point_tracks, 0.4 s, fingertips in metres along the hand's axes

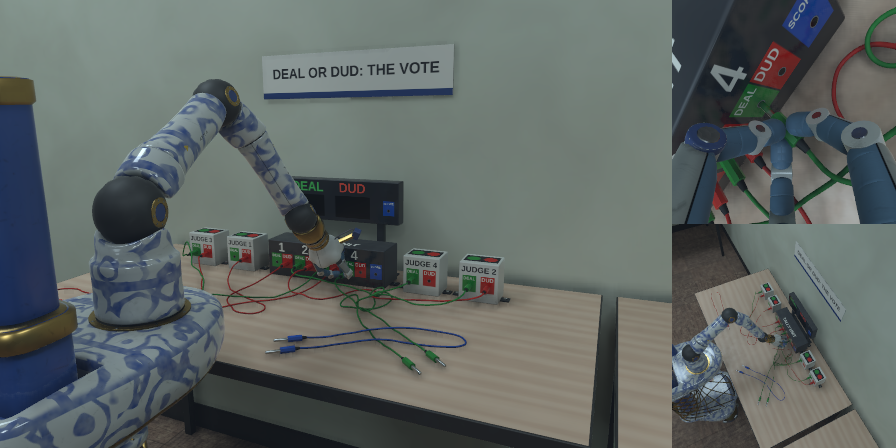R 16 127 1474, 39 57 72, -25 82 -51, 5, tips 0 -7 142, 12 4 144, -11 4 144. Base. Camera 489, -2 -98 -21
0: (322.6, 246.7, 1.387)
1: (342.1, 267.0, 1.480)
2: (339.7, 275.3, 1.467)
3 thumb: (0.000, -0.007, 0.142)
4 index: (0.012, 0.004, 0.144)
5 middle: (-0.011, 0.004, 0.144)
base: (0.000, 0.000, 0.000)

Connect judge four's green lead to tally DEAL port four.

0: (329.3, 246.6, 1.383)
1: (343.6, 267.4, 1.481)
2: (341.0, 273.8, 1.472)
3 thumb: (0.000, 0.000, 0.139)
4 index: (-0.006, -0.004, 0.134)
5 middle: (0.006, -0.003, 0.134)
